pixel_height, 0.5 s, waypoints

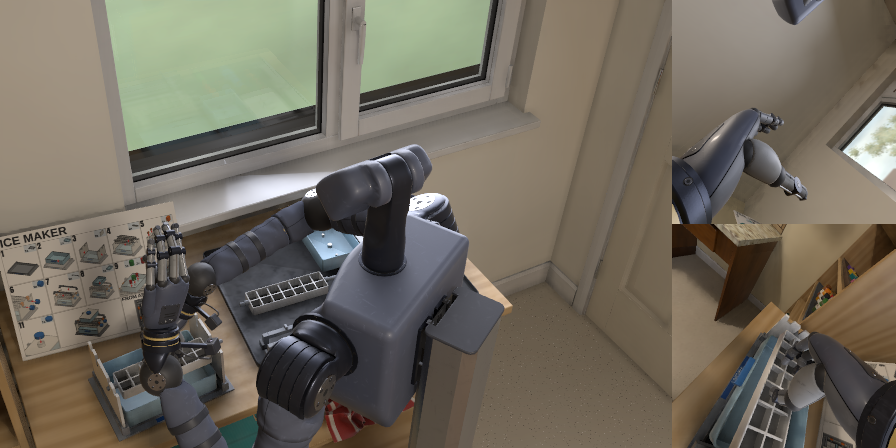R -332 1408 1203, -2 100 1, -85 -2 -53, 25, tips 15 19 124, 15 74 125, 6 44 71, -10 41 63, -22 40 57. L -272 943 1067, -36 -47 81, -49 83 26, 96, tips 15 12 123, 21 -106 124, 4 -106 125, -13 -107 122, -28 -104 102. Base. Camera 1532, 2 64 77, 100 -3 0

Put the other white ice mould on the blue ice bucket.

R163359139500500500501t500500500i500500500m500500502r500498503l501500503 L159245589 B500500500
